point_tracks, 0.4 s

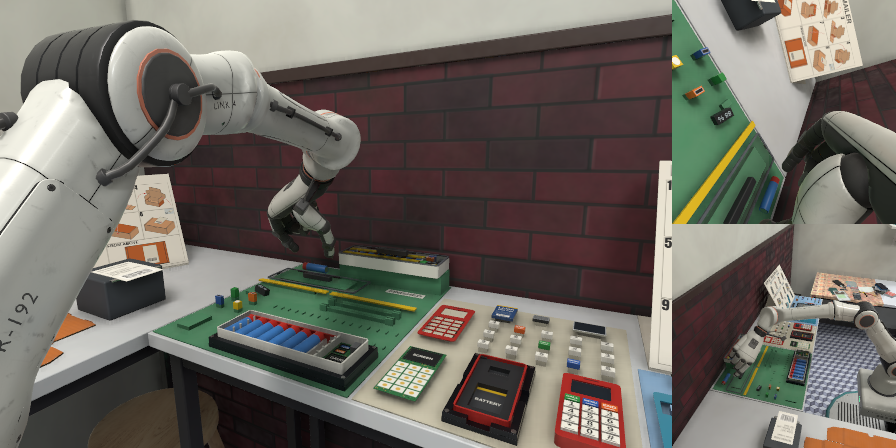R -56 52 912, 30 74 61, -85 -8 52, 46, tips 22 21 176, 21 113 177, 9 62 105, -14 57 94, -30 56 85. Base. Camera 309, -3 -98 -20
0: (288.9, 204.7, 0.839)
1: (321.8, 248.4, 0.895)
2: (297.1, 245.1, 0.929)
3: (0.022, 0.021, 0.176)
4: (0.021, 0.113, 0.177)
5: (0.009, 0.062, 0.105)
6: (-0.014, 0.057, 0.094)
7: (-0.030, 0.056, 0.085)
base: (0.000, 0.000, 0.000)

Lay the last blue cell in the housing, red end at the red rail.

0: (288.1, 217.9, 0.899)
1: (322.0, 252.5, 0.964)
2: (299.1, 249.3, 0.998)
3: (0.022, 0.020, 0.176)
6: (-0.015, 0.057, 0.093)
7: (-0.030, 0.056, 0.084)
